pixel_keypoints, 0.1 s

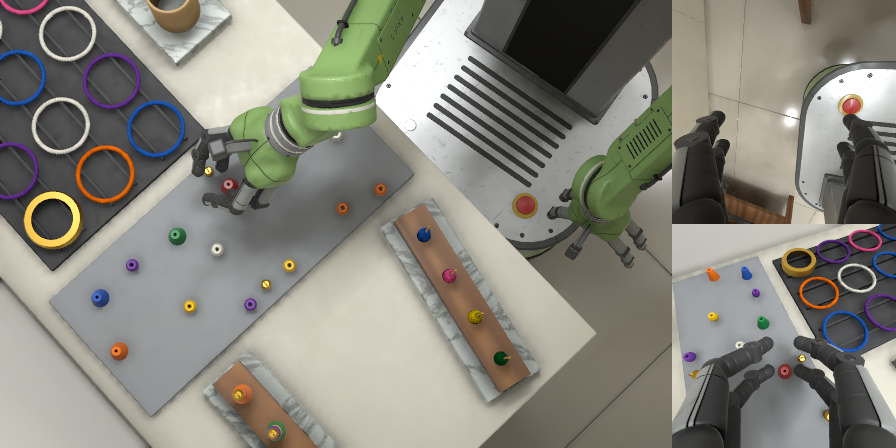R -147 -53 1320, -60 33 73, -35 -93 14, 22, tips 18 -19 146, 18 19 147, -18 19 146, -18 -19 146. L 434 9 1768, 18 24 95, -79 -54 29, 126, tips 18 74 147, 18 -74 147, -18 -74 147, -18 74 147. Base. Camera 2146, 0 -14 -99

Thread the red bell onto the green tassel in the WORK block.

R434379503388460502376409503t500500500i500500500m500500500r500500500 L761479500 B500500500
